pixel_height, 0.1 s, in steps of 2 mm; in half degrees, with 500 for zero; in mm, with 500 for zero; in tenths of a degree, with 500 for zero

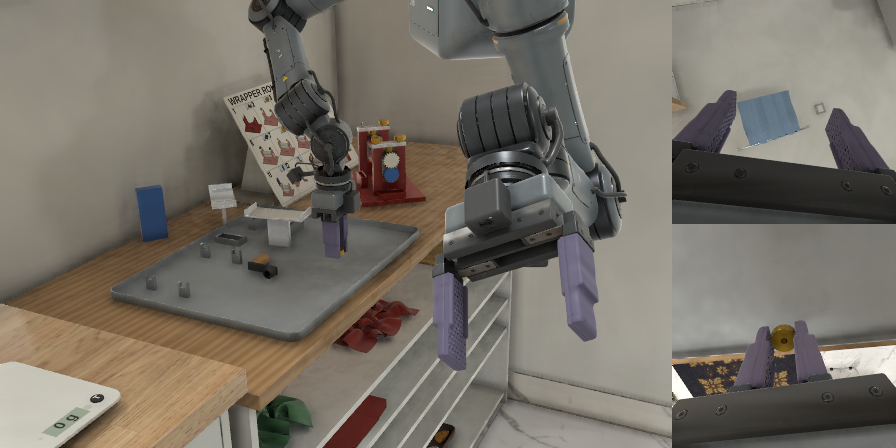R -23 573 1386, 0 100 0, 41 0 91, 24. L 120 291 523, -11 54 -83, 81 -44 -39, 94. Base. Camera 1499, -1 35 94, 100 4 0

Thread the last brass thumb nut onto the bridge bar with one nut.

R338232468500496500476 L513334604 B500500500
